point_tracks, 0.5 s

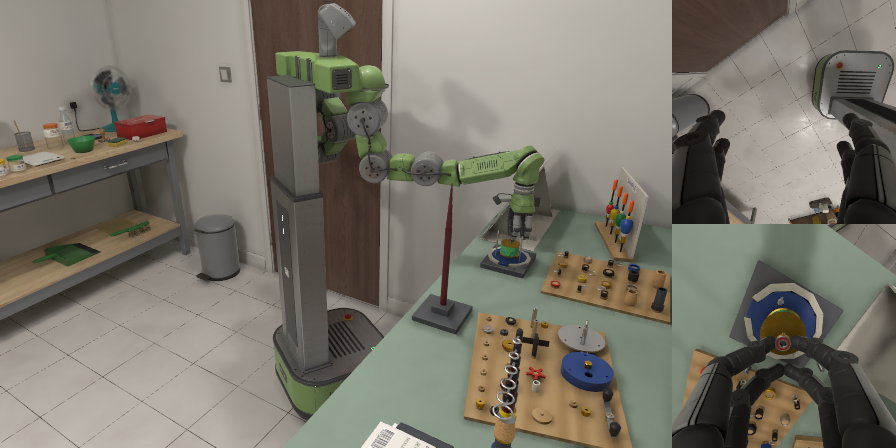R 593 37 1618, 3 91 41, 8 -41 91, 13, tips 18 -15 147, 18 14 147, -18 6 146, -18 -7 146. L -199 -256 2323, 3 91 41, 41 37 -84, 126, tips 18 74 147, 18 -74 147, -18 -74 147, -18 74 147. Base. Camera 820, -3 -91 -41
0: (521.3, 200.0, 1.569)
1: (518.0, 236.4, 1.603)
2: (515.5, 232.0, 1.633)
3: (0.018, -0.015, 0.147)
4: (0.018, 0.014, 0.147)
5: (-0.018, 0.006, 0.146)
6: (-0.018, -0.007, 0.146)
10: (291.0, 143.3, 2.274)
11: (297.9, 172.7, 2.262)
12: (287.5, 164.2, 2.384)
13: (0.018, 0.074, 0.147)
14: (0.018, -0.074, 0.147)
15: (-0.018, -0.074, 0.147)
16: (-0.018, 0.074, 0.147)
base: (0.000, 0.000, 0.000)

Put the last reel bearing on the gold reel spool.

0: (521.4, 200.7, 1.569)
1: (518.6, 237.9, 1.598)
2: (515.0, 231.8, 1.640)
3: (0.018, -0.022, 0.147)
4: (0.018, 0.020, 0.147)
5: (-0.018, 0.017, 0.146)
6: (-0.018, -0.017, 0.146)
10: (291.0, 143.3, 2.273)
11: (298.0, 172.7, 2.262)
12: (287.5, 164.1, 2.384)
